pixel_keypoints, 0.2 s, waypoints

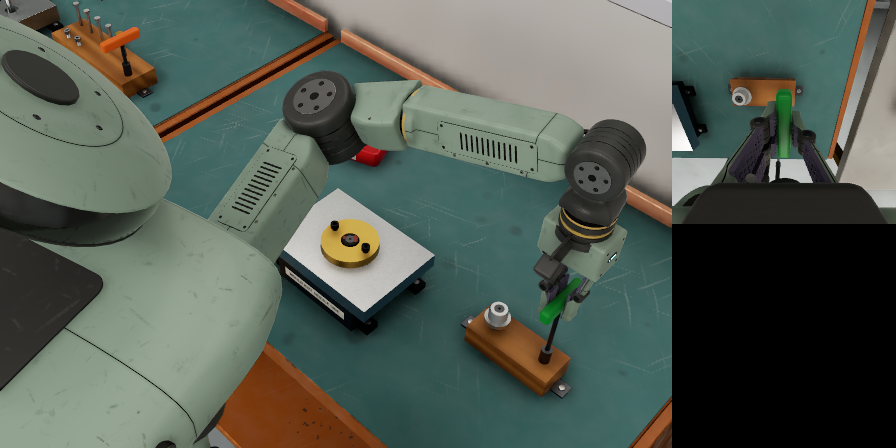R 293 102 1068, 0 70 72, 71 50 -49, 14. Base. Camera 1006, -1 -69 -72

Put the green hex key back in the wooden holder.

R739534512714621507727633514 B500500500
